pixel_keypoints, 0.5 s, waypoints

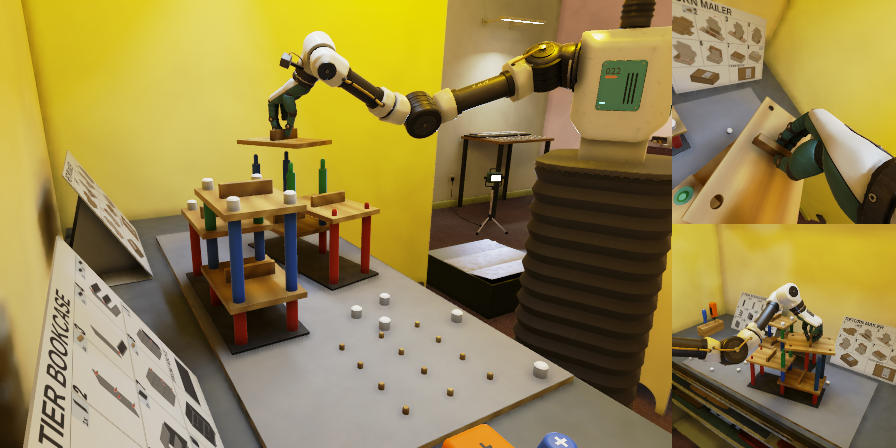R -137 -240 1173, -2 96 29, -82 -18 54, 6, tips 14 35 124, 23 56 125, 5 55 125, -10 43 56, -22 42 51. Base. Camera 450, 1 -96 -30

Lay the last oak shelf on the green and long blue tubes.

R450298483452372485449371484t502524490i498488495m500489494r500500499l500500500 B500500500
